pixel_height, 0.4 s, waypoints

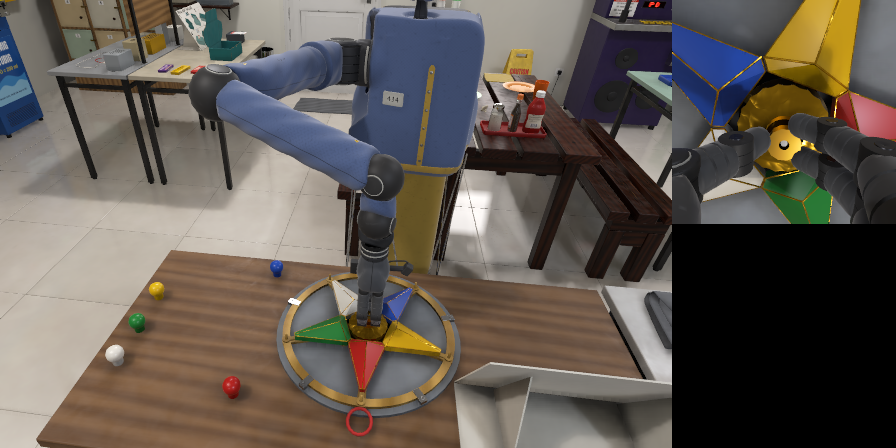R 89 758 723, 1 100 0, -15 0 -99, 15, tips 0 -23 176, 15 13 178, -15 17 178. Base. Camera 830, 1 57 82, 100 -1 0

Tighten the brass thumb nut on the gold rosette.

R368312072500468500508t500495500i500505500m500504500 B500500500
